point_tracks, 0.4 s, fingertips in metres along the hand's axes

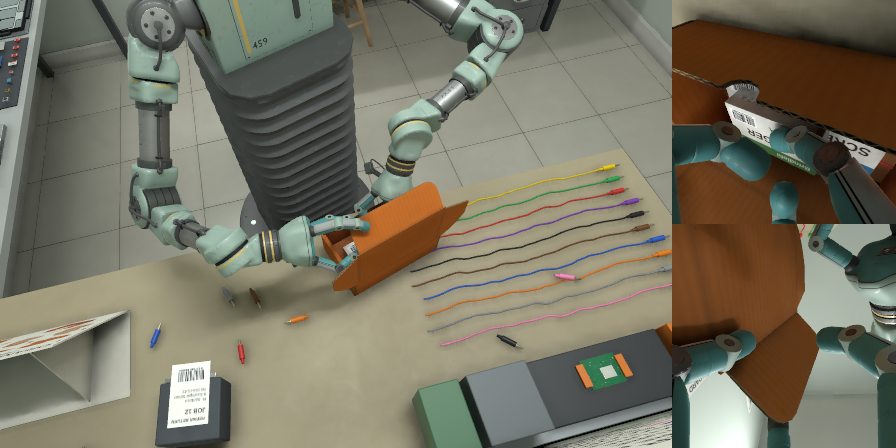R 42 19 830, 98 -14 16, -13 -99 -6, 56, tips 0 -32 146, 31 18 146, -36 14 147. L 104 14 1006, -20 85 49, 41 -38 83, 11, tips 0 -4 145, 16 -10 108, -16 -9 108. Base. Camera 944, -7 -49 -87
0: (294.5, 242.0, 0.811)
1: (359.9, 252.6, 0.833)
2: (354.9, 213.1, 0.828)
3 thumb: (0.000, -0.032, 0.146)
4 index: (0.031, 0.018, 0.146)
5 middle: (-0.036, 0.014, 0.147)
10: (393.9, 182.1, 0.947)
11: (382.4, 226.3, 1.019)
12: (377.9, 231.7, 0.993)
13 thumb: (0.000, -0.004, 0.145)
14 index: (0.016, -0.010, 0.108)
15 middle: (-0.016, -0.009, 0.108)
base: (0.000, 0.000, 0.000)

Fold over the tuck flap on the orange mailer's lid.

0: (294.1, 247.3, 0.849)
1: (357.2, 259.7, 0.860)
2: (352.5, 222.1, 0.871)
3 thumb: (0.000, -0.042, 0.147)
4 index: (0.031, 0.019, 0.146)
5 middle: (-0.022, 0.020, 0.145)
10: (393.5, 185.1, 0.957)
11: (383.5, 226.6, 1.038)
12: (376.6, 235.3, 0.998)
13 thumb: (0.000, 0.030, 0.156)
